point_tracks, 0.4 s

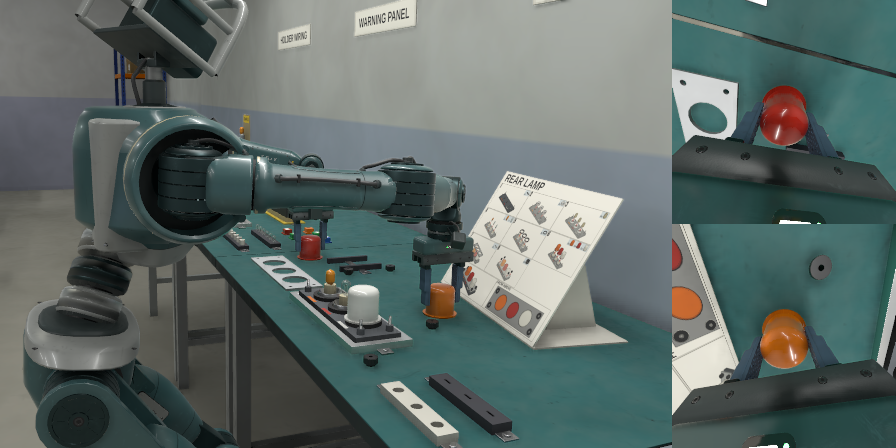R 206 144 1315, -2 98 19, -93 5 -37, 56. L -68 57 1744, -2 98 19, 93 -5 37, 56. Base. Camera 419, 2 -98 -19
0: (442.7, 236.5, 1.293)
1: (456.2, 294.3, 1.329)
2: (422.5, 297.8, 1.301)
10: (309.9, 199.3, 1.721)
11: (322.7, 243.8, 1.758)
12: (295.4, 245.6, 1.730)
base: (0.000, 0.000, 0.000)

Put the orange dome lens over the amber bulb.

0: (442.0, 227.8, 1.290)
1: (454.6, 286.0, 1.326)
2: (422.6, 289.2, 1.299)
10: (309.8, 199.3, 1.721)
11: (322.1, 243.8, 1.758)
12: (295.8, 245.6, 1.731)
